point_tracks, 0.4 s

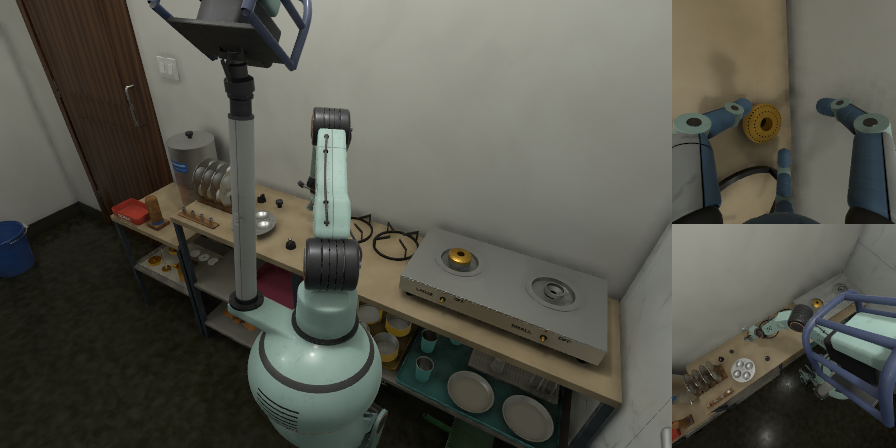R -54 -90 1601, 1 22 98, 83 -54 12, 82, tips 0 -49 146, 42 25 146, -42 24 147. Base. Camera 917, 1 -81 -58
0: (320.8, 192.6, 1.484)
1: (311.6, 207.9, 1.595)
2: (332.2, 194.7, 1.607)
3: (0.000, -0.049, 0.146)
4: (0.042, 0.025, 0.146)
5: (-0.042, 0.024, 0.147)
base: (0.000, 0.000, 0.000)

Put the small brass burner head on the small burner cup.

0: (321.0, 198.4, 1.511)
1: (311.9, 213.0, 1.622)
2: (332.3, 199.9, 1.634)
3: (0.000, -0.049, 0.147)
4: (0.043, 0.025, 0.147)
5: (-0.043, 0.024, 0.147)
